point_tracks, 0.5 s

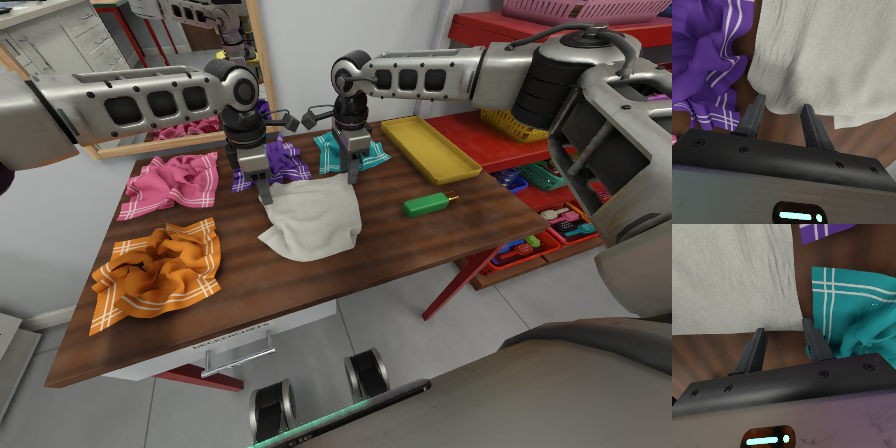R 29 -128 552, 0 64 77, -32 -73 61, 48. L -157 -74 497, 0 64 77, 32 73 -61, 47. Base. Head -17 50. Camera 1099, 0 -64 -77
0: (349.2, 123.2, 0.460)
1: (351.8, 179.3, 0.532)
2: (342.2, 163.2, 0.573)
10: (248.4, 139.7, 0.405)
11: (266.4, 199.8, 0.477)
12: (262.6, 180.4, 0.518)
base: (0.000, 0.000, 0.000)
head: (-0.300, 0.876)

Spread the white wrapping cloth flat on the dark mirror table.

0: (348.1, 126.9, 0.463)
1: (350.8, 182.2, 0.535)
2: (341.3, 165.9, 0.576)
10: (250.0, 144.3, 0.411)
11: (267.6, 202.9, 0.484)
12: (263.7, 183.4, 0.524)
